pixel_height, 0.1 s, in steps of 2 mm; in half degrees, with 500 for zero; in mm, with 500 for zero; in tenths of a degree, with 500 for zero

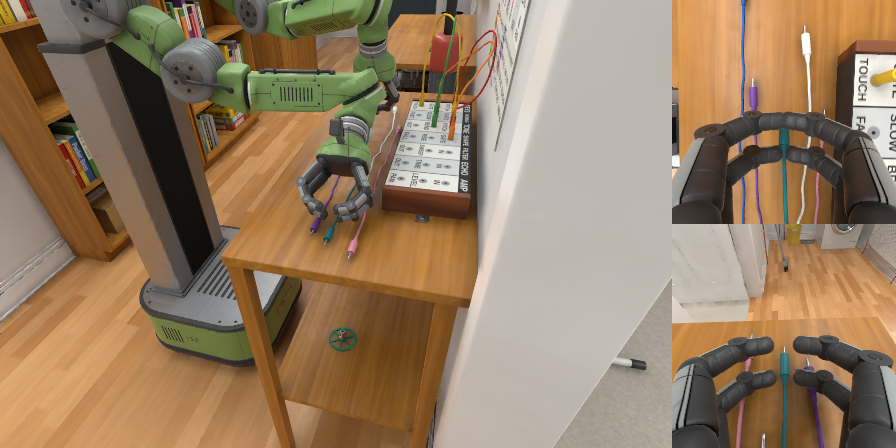R -28 384 510, -25 53 -81, -96 -1 29, 16, tips 19 -16 131, 18 16 131, -18 16 131, -18 -16 130. L 85 362 932, 10 94 33, 96 0 -27, 0, tips 19 4 131, 18 -5 131, -18 -9 131, -18 10 131. Base. Camera 1183, -3 61 79, 100 4 0

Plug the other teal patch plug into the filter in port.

R328223393501500500499t500500500i500499501m500500500r500500500 L376105411t500481484i500528475m500528478r500472477 B500500500
